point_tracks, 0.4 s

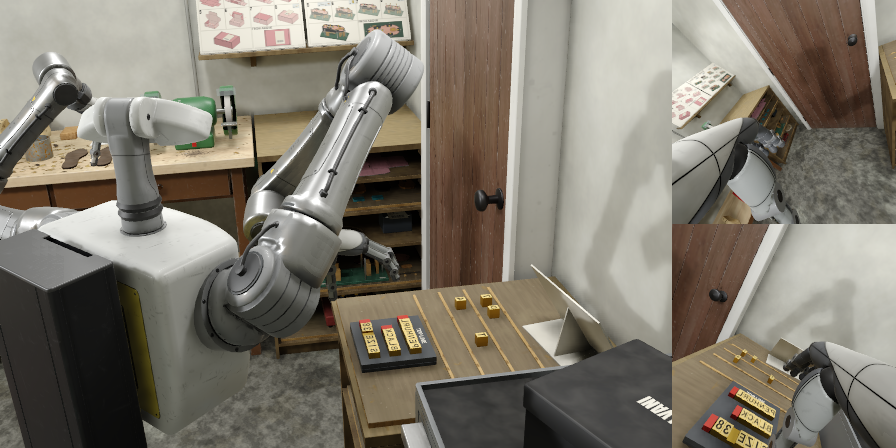R 48 108 1387, 35 80 48, 92 -38 -5, 104, tips 9 -10 133, 25 112 135, 7 113 136, -11 113 131. L -504 -161 1689, 5 92 39, -64 33 -70, 104, tips 9 10 133, 25 -112 135, 6 -113 135, -11 -113 131. Camera 823, -5 -92 -39
0: (338.1, 229.5, 1.329)
1: (330.3, 292.0, 1.391)
2: (390.7, 267.7, 1.384)
3: (0.009, -0.010, 0.133)
4: (0.025, 0.112, 0.135)
5: (0.007, 0.113, 0.136)
6: (-0.011, 0.113, 0.131)
10: (108.0, 102.1, 1.642)
11: (93.7, 160.5, 1.646)
12: (139.0, 146.4, 1.732)
13: (0.009, 0.010, 0.133)
14: (0.025, -0.112, 0.135)
15: (0.006, -0.113, 0.135)
16: (-0.011, -0.113, 0.131)

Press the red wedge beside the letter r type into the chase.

0: (338.0, 228.5, 1.328)
1: (330.2, 291.2, 1.389)
2: (390.7, 266.9, 1.382)
6: (-0.011, 0.114, 0.132)
10: (108.5, 102.2, 1.643)
11: (94.1, 160.6, 1.646)
12: (139.4, 146.5, 1.732)
